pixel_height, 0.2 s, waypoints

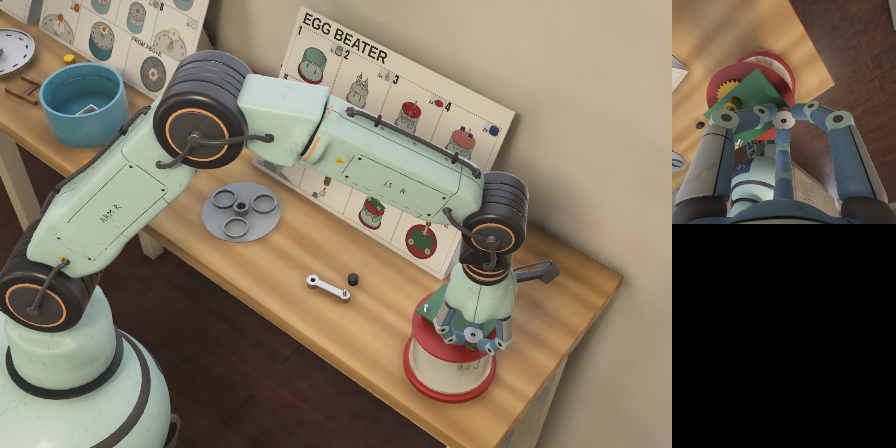R 186 1029 678, 2 100 0, -30 0 -95, 19, tips 0 -17 145, 15 9 145, -17 8 145. Base. Camera 1170, 0 76 65, 100 0 0

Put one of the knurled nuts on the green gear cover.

R473335140500552500485t500526484i470481476m530481477 B500500500
